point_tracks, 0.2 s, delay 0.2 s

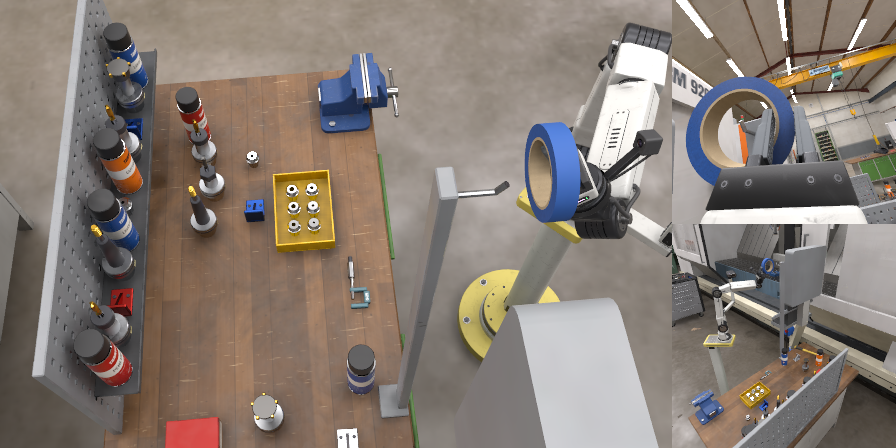R 249 -95 848, -57 -47 -67, -8 -78 62, 20. Camera 1568, -3 -47 -88
0: (582.7, 192.4, 0.929)
1: (552.2, 154.0, 0.836)
2: (543.2, 129.6, 0.860)

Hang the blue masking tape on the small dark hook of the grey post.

0: (575.5, 195.6, 0.923)
1: (541.8, 151.0, 0.836)
2: (537.4, 138.6, 0.849)
